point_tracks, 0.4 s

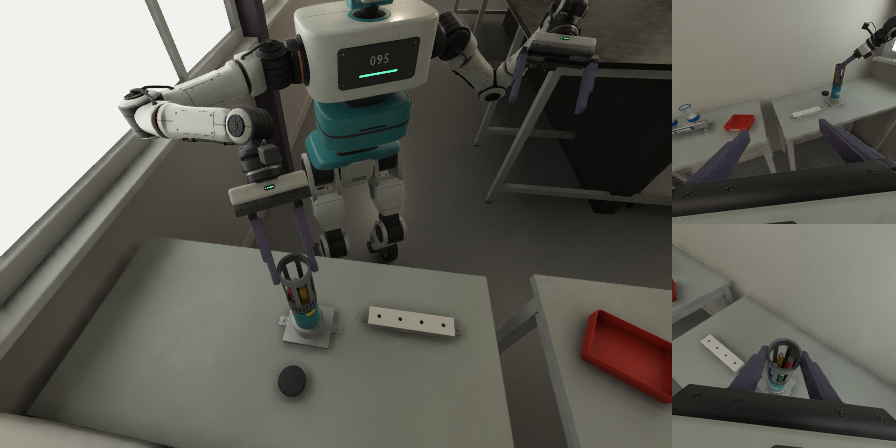R -74 83 536, 27 96 12, -94 29 -20, 58. L 481 -281 687, -33 92 -19, -93 -28 25, 128. Base. Camera 1487, -4 -63 -78
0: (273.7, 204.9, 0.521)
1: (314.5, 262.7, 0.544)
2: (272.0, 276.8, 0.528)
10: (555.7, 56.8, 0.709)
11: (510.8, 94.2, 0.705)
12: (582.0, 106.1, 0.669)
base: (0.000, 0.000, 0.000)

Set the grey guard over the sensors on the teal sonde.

0: (273.8, 205.3, 0.522)
1: (317.7, 261.9, 0.546)
2: (268.8, 278.2, 0.528)
